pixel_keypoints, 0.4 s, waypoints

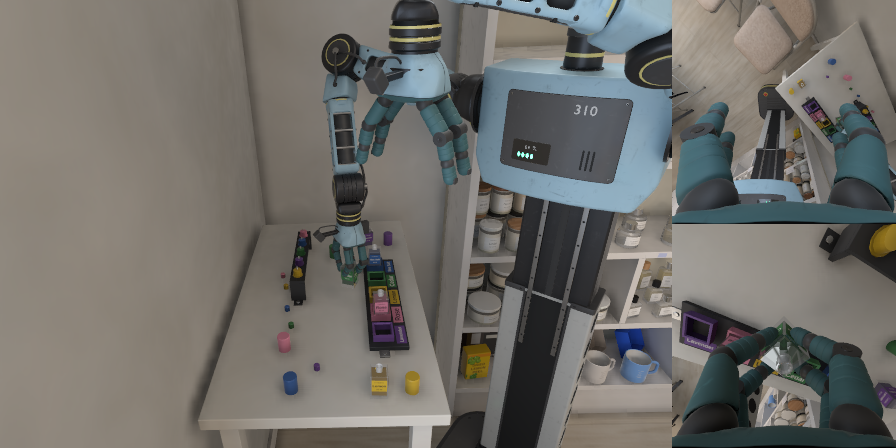R 34 112 1145, 3 89 46, -42 -40 81, 11, tips 19 -13 129, 19 14 130, -19 14 130, -19 -14 130. L 98 -84 587, 4 89 46, -77 -27 59, 112, tips 19 66 131, 19 -66 131, -19 -66 131, -19 66 131. Base. Camera 741, -4 -89 -46

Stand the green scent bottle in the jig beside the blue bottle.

R538483563540544566535541555t499521489i500468480m500467479r500532480 L576259500533390500619417500 B500500500
